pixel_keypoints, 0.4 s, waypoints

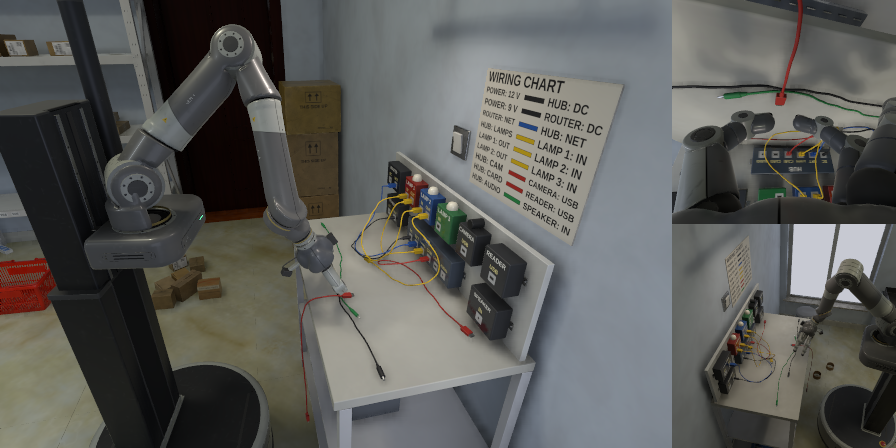R 6 163 1040, 46 67 58, -35 -46 82, 22, tips 0 -24 158, 30 124 157, 0 22 160, -30 124 157. Camera 671, -1 -89 -45

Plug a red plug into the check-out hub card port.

R502553533514608521507593527t500500500i500499500m500500500
